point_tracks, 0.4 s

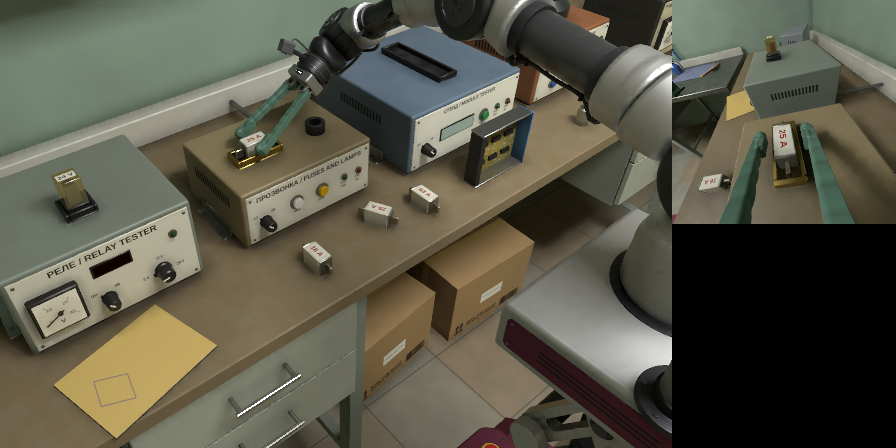R -153 -157 1108, -65 76 -5, -63 -50 59, 52. Camera 776, -1 -75 -66
0: (294.9, 89.8, 1.114)
1: (263.3, 146.6, 1.087)
2: (242.1, 130.3, 1.129)

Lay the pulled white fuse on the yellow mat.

0: (294.4, 88.1, 1.113)
1: (263.0, 145.0, 1.087)
2: (241.8, 128.8, 1.129)
